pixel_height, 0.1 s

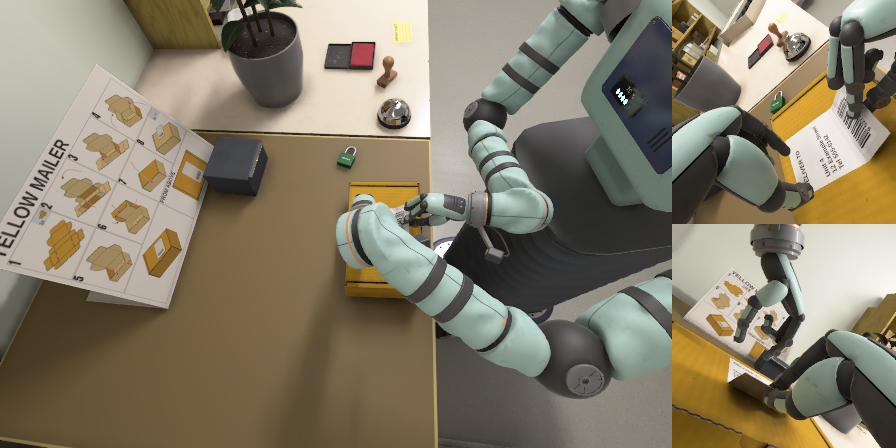R 95 581 285, -67 74 3, -71 -65 29, 0, tips 13 32 105, 15 41 105, 5 38 55. L 17 566 267, 0 100 0, 12 0 -99, 21, tips 13 -16 104, 13 -63 105, 5 -36 62. Base. Camera 680, -6 90 44, 100 7 0

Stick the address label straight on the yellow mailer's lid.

R405220099500500500501t501505499i500495498m500500500 L365219101500500500499t500500500i500499500m500500500 B500500500
